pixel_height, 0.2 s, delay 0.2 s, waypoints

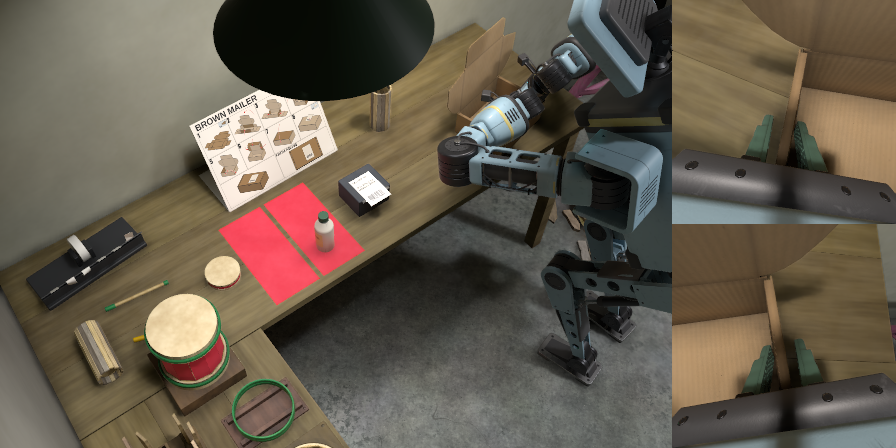R 490 1505 1564, -30 82 48, 64 -21 74, 28. L 352 1505 1403, -52 82 23, 64 20 74, 29. Base. Camera 1531, -2 81 59, 100 3 0

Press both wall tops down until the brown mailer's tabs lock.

R514096022503500501499 L472140013501500502499 B500500500
